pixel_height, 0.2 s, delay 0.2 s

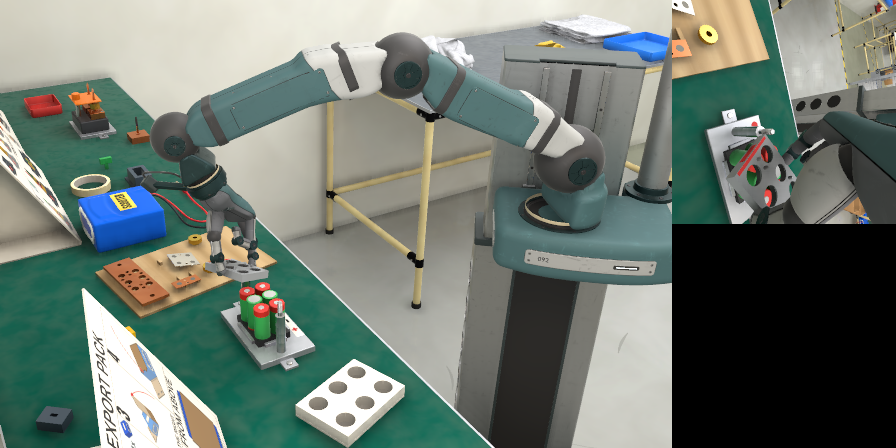R -156 637 1028, 12 88 -46, 62 30 73, 37, tips 15 10 124, 15 79 126, 7 45 63. Base. Camera 776, 0 48 88, 100 -1 0

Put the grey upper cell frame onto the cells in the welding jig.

R252265135520525488485t500512499i501488499m500500500 B500500500
